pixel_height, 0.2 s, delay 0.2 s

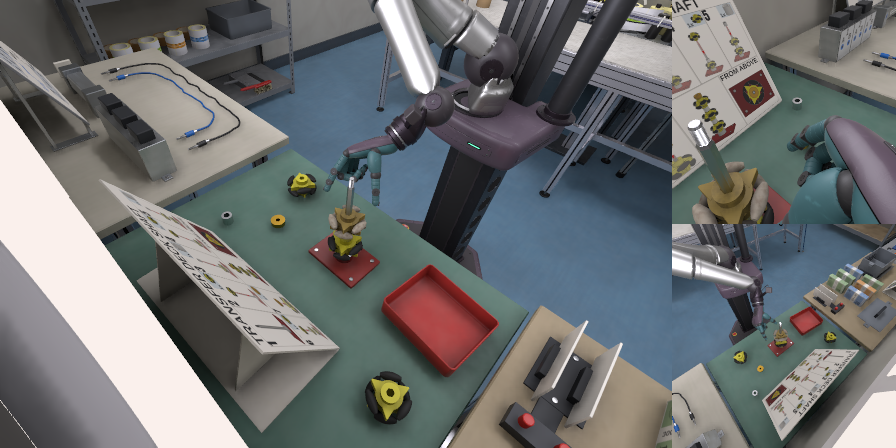R 55 495 533, -22 79 -58, -94 0 35, 66, tips 15 -8 124, 15 101 125, 6 44 74, -10 40 66, -21 39 59. Camera 655, 3 74 67, 100 -4 0

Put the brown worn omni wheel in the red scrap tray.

R348215142500498500499t500501500i500501500m500500500r500500500l500500499
